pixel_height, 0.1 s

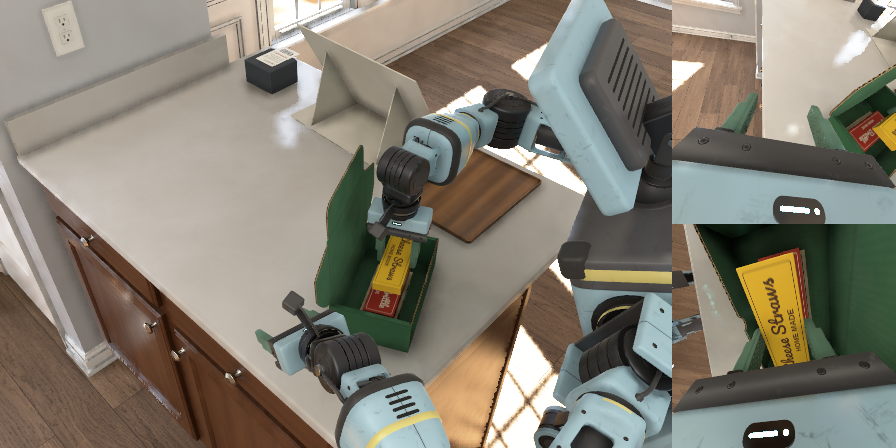R 114 860 874, 1 100 0, -95 1 32, 53. L -89 806 660, -48 51 71, 83 0 56, 70. Base. Camera 969, 0 66 75, 100 0 0

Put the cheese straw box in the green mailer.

R388273069500501501490 L283325164500500500500 B500500500
